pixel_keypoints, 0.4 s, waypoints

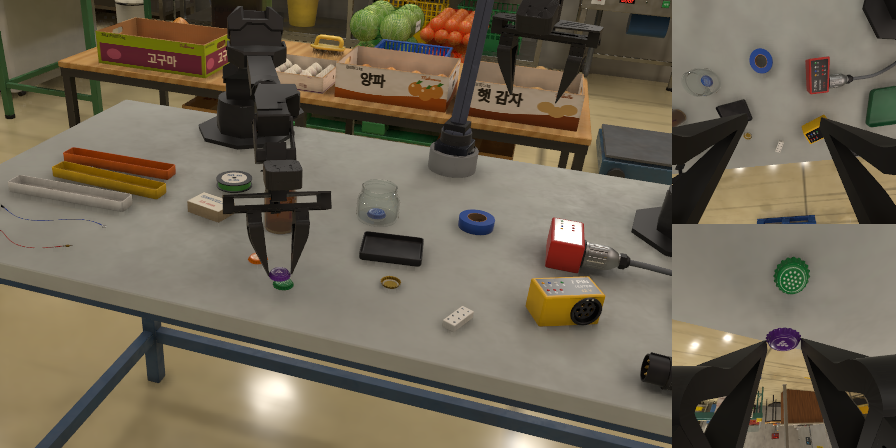R -79 60 965, 5 100 -2, 98 -5 19, 31. L 295 -197 1024, -6 89 44, 89 25 -38, 66. Camera 565, 5 -88 -47

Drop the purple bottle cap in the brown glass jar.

R441321573429439591459437591 L712177500725309500668293500
